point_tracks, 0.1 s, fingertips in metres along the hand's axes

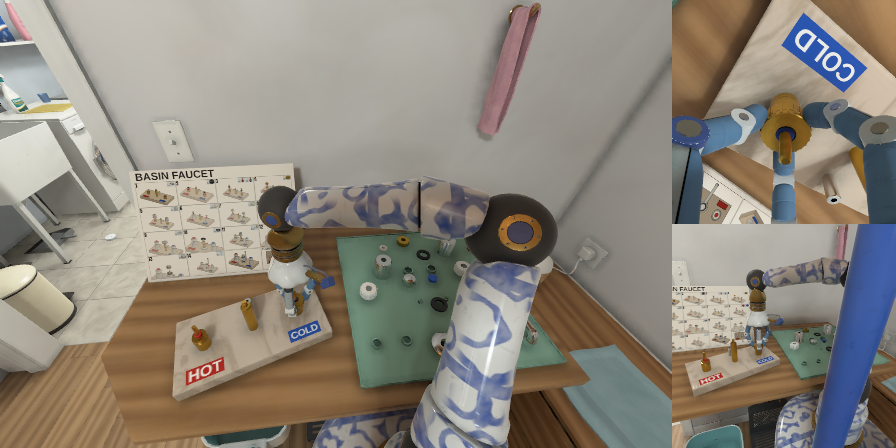R -92 171 580, 0 78 62, -87 30 -38, 31, tips 0 -22 146, 21 12 146, -20 11 146. Base. Camera 570, 0 -78 -62
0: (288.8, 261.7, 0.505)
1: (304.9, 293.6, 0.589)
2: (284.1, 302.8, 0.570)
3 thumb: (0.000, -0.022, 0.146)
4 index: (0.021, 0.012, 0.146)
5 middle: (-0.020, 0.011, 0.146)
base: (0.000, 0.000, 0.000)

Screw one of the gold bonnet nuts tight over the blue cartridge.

0: (288.9, 261.6, 0.504)
1: (302.5, 298.1, 0.579)
2: (286.6, 298.4, 0.578)
3 thumb: (0.000, -0.008, 0.140)
4 index: (0.005, 0.003, 0.138)
5 middle: (-0.005, 0.003, 0.138)
